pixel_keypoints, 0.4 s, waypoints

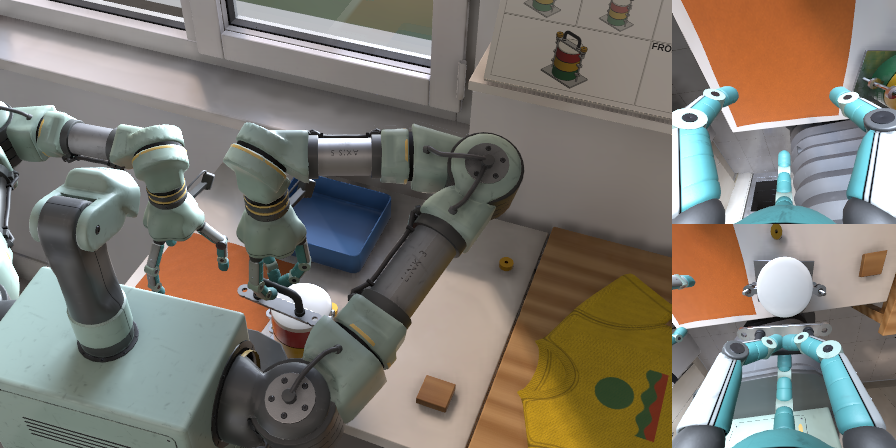R -84 84 1304, 5 71 70, 47 61 -64, 6, tips 0 -9 146, 6 2 144, -16 10 147. L -251 65 1482, 4 71 70, 100 0 -6, 112, tips 0 64 147, 56 -32 147, -55 -32 147. Base. Camera 1205, -4 -71 -70

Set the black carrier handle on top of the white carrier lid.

R438491504442573502448586505t500508495i490498495m514489492 L336479500390558500308556500t500500500i500500500m500500500 B500500500
